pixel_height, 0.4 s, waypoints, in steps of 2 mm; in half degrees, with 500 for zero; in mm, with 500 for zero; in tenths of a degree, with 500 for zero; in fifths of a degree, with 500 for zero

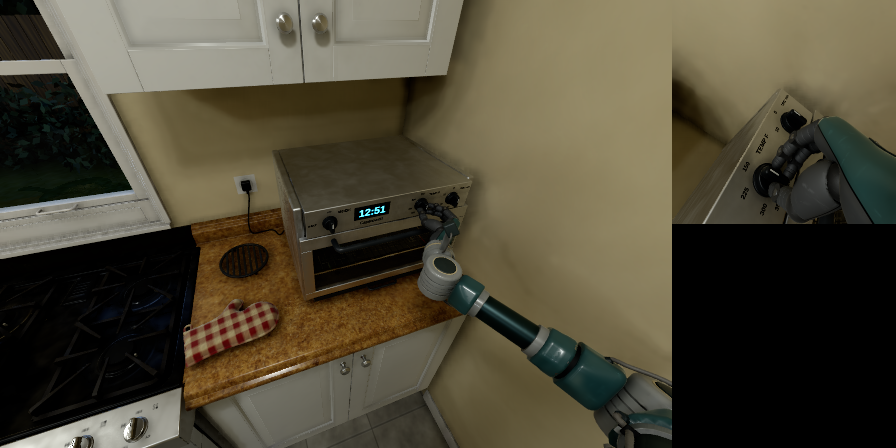R 239 379 556, -34 1 94, 94 0 34, 10, tips 15 34 123, 23 61 125, 5 56 122, -10 41 59, -21 40 53. Base. Head -14 37. Camera 1616, 0 61 79, 100 0 0

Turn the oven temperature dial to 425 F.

R425209619513500465490t504532484i497485494m500491495r500501498l500501498 B500500500
